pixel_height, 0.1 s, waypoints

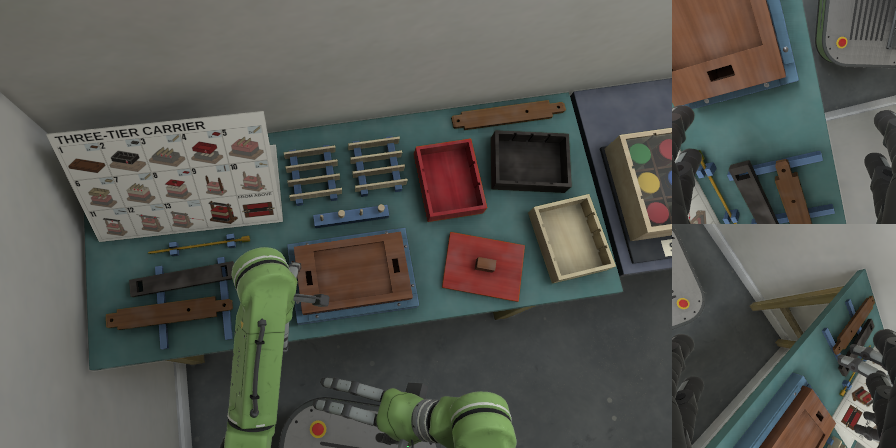R 26 1037 -36, -65 76 5, -69 -62 38, 126, tips 18 -74 147, 18 74 147, -18 74 147, -18 -74 147. L -109 1090 147, 0 100 0, -14 0 -99, 126, tips 18 74 147, 18 -74 147, -18 -74 147, -18 74 147. Base. Camera 1235, -1 96 26, 100 1 0

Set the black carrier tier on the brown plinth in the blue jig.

R364413189498494487500t500500500i500500500m500500500r500500500 L279304145i500500500m500500500
